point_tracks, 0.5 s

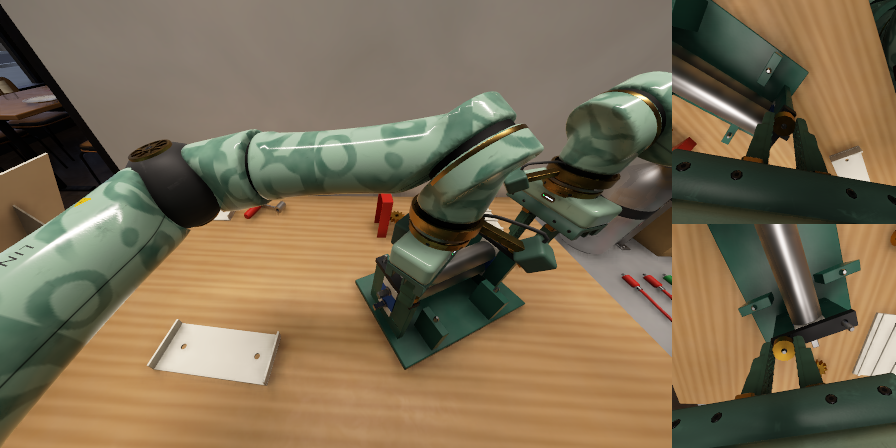R 324 37 394, 0 74 68, -26 -65 71, 23. L 113 97 328, 0 75 66, -72 46 -52, 24. Base. Head 1 42. Camera 448, 0 -74 -67
0: (566.8, 186.0, 0.313)
1: (529.6, 253.1, 0.379)
2: (508.8, 235.2, 0.410)
10: (436.8, 229.7, 0.248)
11: (403.9, 298.8, 0.317)
12: (419.9, 280.4, 0.339)
base: (0.000, 0.000, 0.000)
head: (0.012, 0.737)

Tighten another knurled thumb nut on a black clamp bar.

0: (565.9, 185.9, 0.313)
1: (515.7, 248.8, 0.386)
2: (521.1, 238.8, 0.403)
10: (437.2, 229.6, 0.249)
11: (400.5, 286.3, 0.332)
12: (424.1, 292.1, 0.325)
